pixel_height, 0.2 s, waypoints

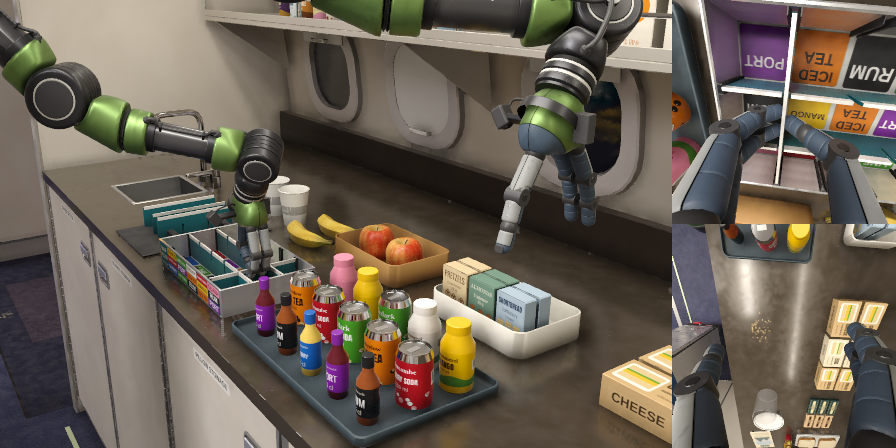R 234 274 787, 0 100 0, 76 0 65, 126, tips 0 -75 146, 12 74 147, -12 74 147. L -163 528 1282, 4 100 -7, -53 8 85, 0, tips 0 8 145, 12 -9 146, -12 -9 146. Base. Camera 579, 0 32 95, 100 1 0

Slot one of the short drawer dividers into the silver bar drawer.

R544224305 L252264059500500500504t500502500i500498500m500498500 B500500500
